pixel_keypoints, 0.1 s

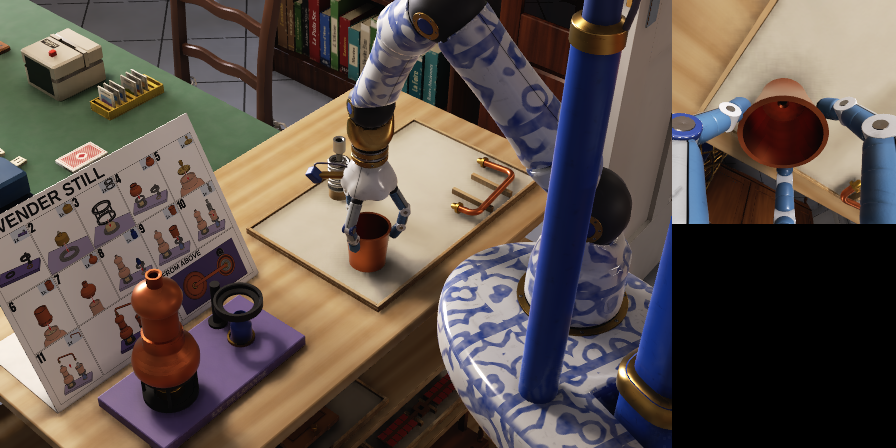R 54 10 1805, 0 78 63, 51 -54 67, 69, tips 0 -43 147, 36 21 147, -36 22 147. Base. Camera 1221, 0 -78 -63

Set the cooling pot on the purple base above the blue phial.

R532421499519524503541490496t500511497i478487493m522486493 B500500500
